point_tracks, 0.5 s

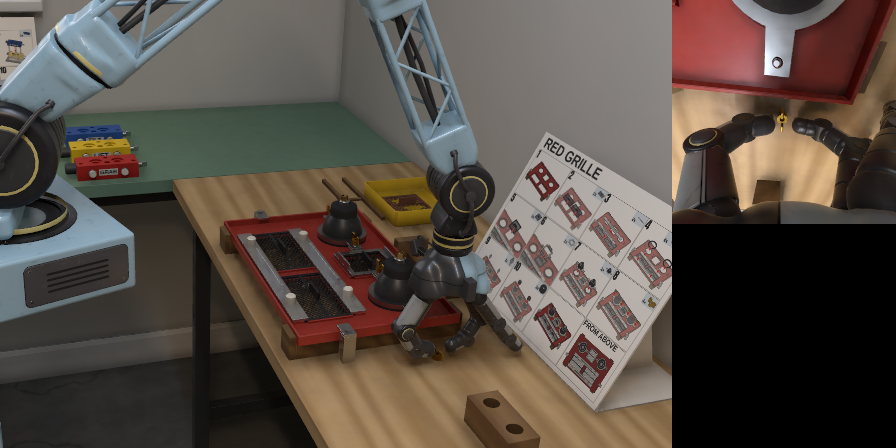R 159 195 1425, -6 91 41, 91 -12 40, 20, tips 0 -23 158, 30 124 157, 0 20 160, -30 119 162. Camera 728, 6 -91 -41
0: (446.9, 280.8, 1.377)
1: (427.0, 352.3, 1.417)
2: (449.5, 347.9, 1.433)
3: (0.000, -0.023, 0.158)
4: (0.030, 0.124, 0.157)
5: (0.000, 0.020, 0.160)
6: (-0.030, 0.119, 0.162)

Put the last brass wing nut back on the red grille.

0: (445.8, 283.9, 1.378)
1: (427.5, 355.0, 1.420)
2: (447.2, 351.0, 1.434)
3: (0.000, -0.020, 0.158)
5: (0.000, 0.017, 0.160)
6: (-0.030, 0.124, 0.157)
